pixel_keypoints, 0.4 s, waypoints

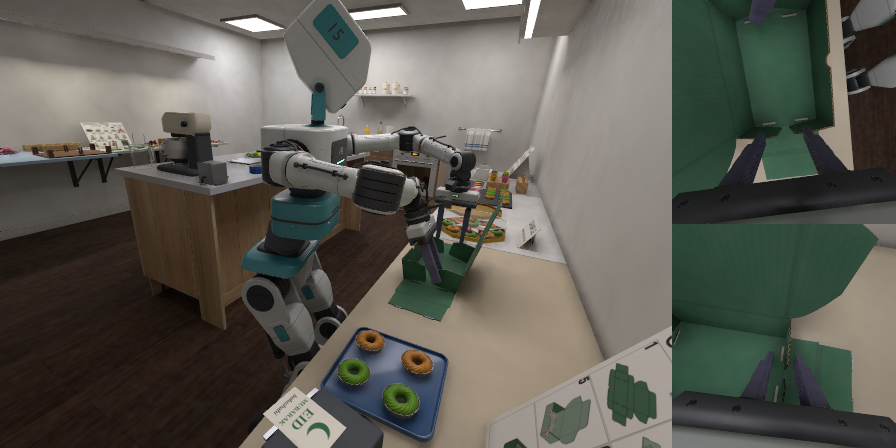R 290 147 869, 34 93 11, -50 28 -82, 36. L 393 45 1050, -3 94 34, -86 -20 46, 67. Base. Camera 1290, 4 -94 -34

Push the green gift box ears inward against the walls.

R596519486596571512592583513 L615474510603522500618526515 B500500500
